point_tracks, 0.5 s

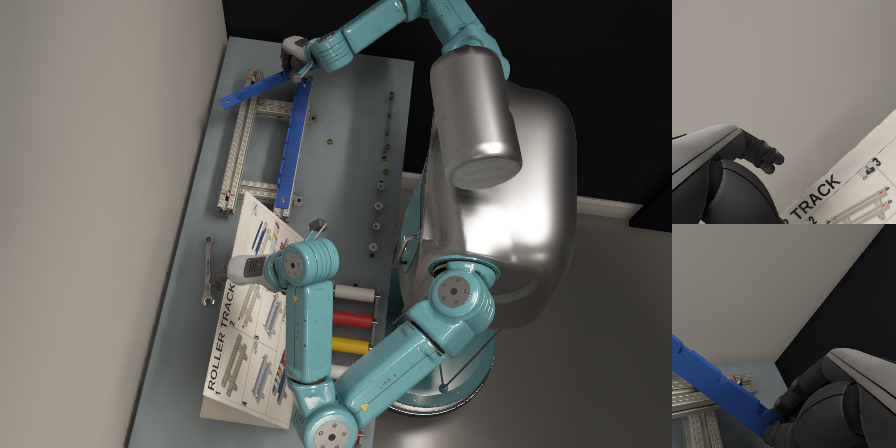R -108 -364 1725, -19 42 88, -50 -82 28, 0, tips 15 41 124, 20 55 126, 4 55 125. L -149 110 1290, -4 42 91, 99 14 -2, 96, tips 15 12 123, 21 -106 124, 4 -106 125. Base. Camera 2365, 4 -42 -91
0: (297.1, 38.6, 1.619)
1: (291.8, 74.4, 1.723)
2: (287.8, 68.1, 1.728)
3: (0.015, 0.041, 0.124)
4: (0.020, 0.055, 0.126)
5: (0.004, 0.055, 0.125)
10: (247.2, 259.6, 1.181)
11: (283.8, 289.3, 1.289)
12: (219.9, 279.8, 1.291)
13: (0.015, 0.012, 0.123)
14: (0.021, -0.106, 0.124)
15: (0.004, -0.106, 0.125)
base: (0.000, 0.000, 0.000)

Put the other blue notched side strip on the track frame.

0: (275.8, 57.5, 1.597)
1: (272.3, 93.3, 1.699)
2: (265.5, 88.6, 1.701)
3: (0.016, 0.054, 0.119)
4: (0.020, 0.046, 0.122)
5: (0.004, 0.051, 0.123)
10: (247.3, 259.7, 1.181)
11: (283.9, 289.3, 1.289)
12: (220.0, 279.9, 1.291)
